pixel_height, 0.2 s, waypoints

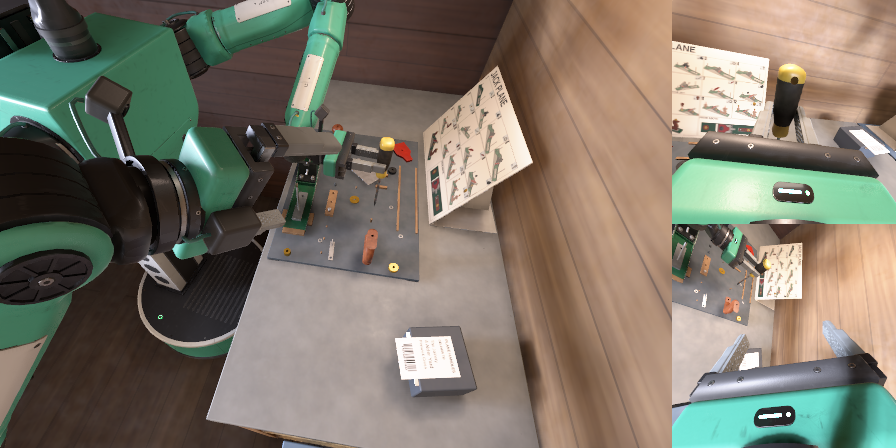R -31 244 228, 66 46 59, 51 -86 11, 110. L 122 480 527, 97 0 -24, -24 0 -97, 32. Base. Camera 716, 3 81 59, 100 -4 0

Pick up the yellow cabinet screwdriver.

R338176447505498524500 L380161236500500500469 B500500500
